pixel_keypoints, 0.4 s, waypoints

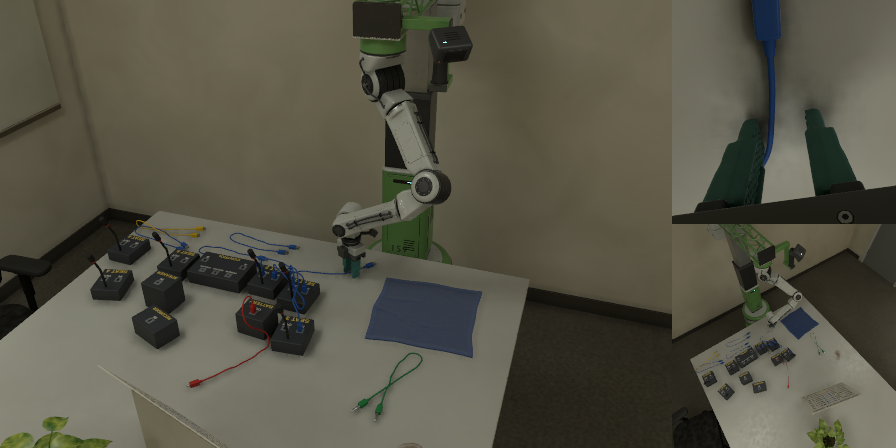R 54 164 2251, 3 85 52, 63 39 -67, 34. Base. Camera 1314, -3 -86 -51

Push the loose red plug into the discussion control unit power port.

R514511491511551489518559492 B500500500
